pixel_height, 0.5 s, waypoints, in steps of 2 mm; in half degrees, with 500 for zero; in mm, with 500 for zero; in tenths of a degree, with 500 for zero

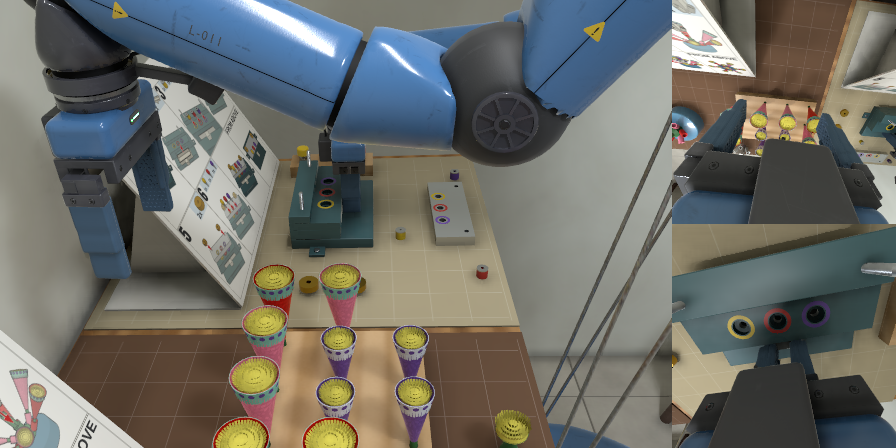R -3 528 875, 0 100 0, 4 0 100, 19. L -196 303 470, 0 100 0, 12 0 99, 94. Base. Camera 1343, -3 55 84, 100 5 0

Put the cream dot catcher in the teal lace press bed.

R350200407500500500515 L134228520 B500500500
